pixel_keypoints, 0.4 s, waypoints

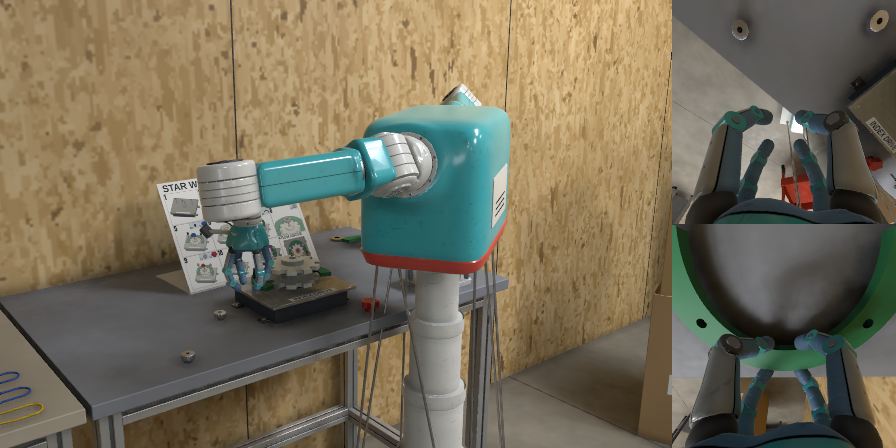R 166 47 2254, 2 97 26, 15 -26 96, 36, tips 0 -23 121, 24 0 121, 0 26 122, -26 0 122. L -178 120 1483, 1 97 25, -56 -20 80, 38, tips 0 25 123, 26 0 123, 0 -26 123, -25 0 123. Base. Camera 1494, 0 -97 -25

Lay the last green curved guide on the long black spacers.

R526453444528515448523509442t500525485i462500474m500461473r539500473 L411502500406579501421593498t500500500m500499500r500500500 B500500500
